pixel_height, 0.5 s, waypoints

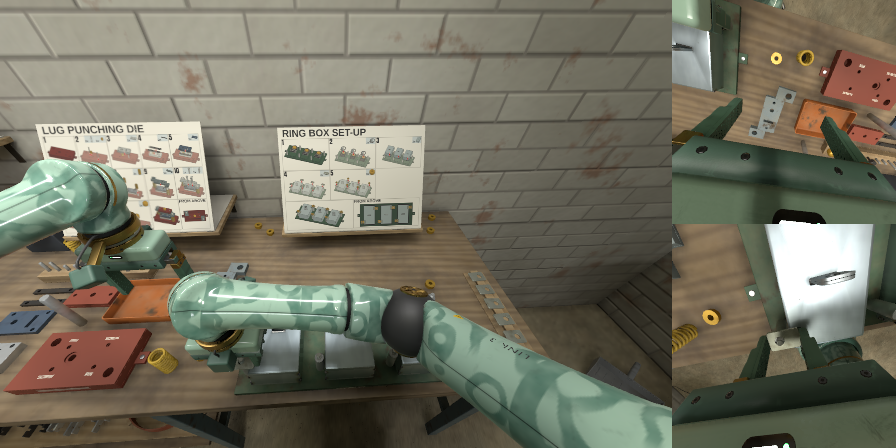R -180 493 166, -1 100 0, 100 1 5, 41. L -336 373 253, -1 100 -1, -100 -1 -6, 110. Base. Camera 571, 0 65 76, 100 0 0

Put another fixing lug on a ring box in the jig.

R242357085500500500513 B500500500
